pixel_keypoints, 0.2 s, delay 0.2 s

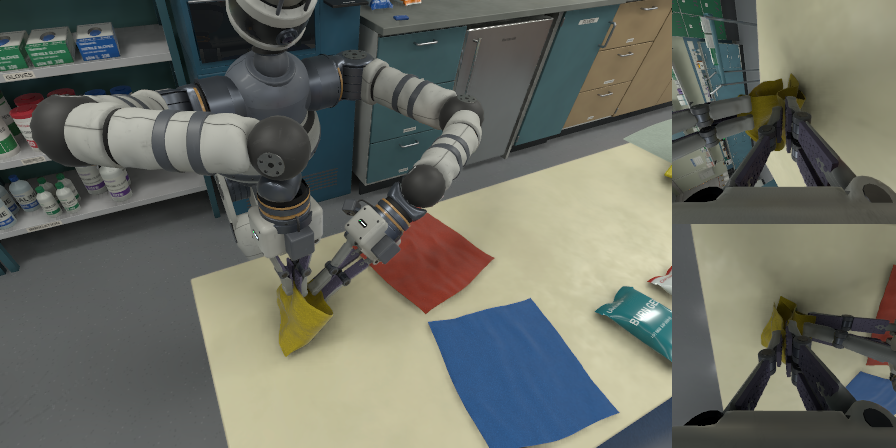R -65 87 568, -2 74 68, 85 -34 39, 3. L -26 100 614, -72 70 5, 46 42 78, 2. Camera 1343, 1 -73 -68

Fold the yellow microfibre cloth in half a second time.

R463504537461591533471584530 L545526546494600534491595541
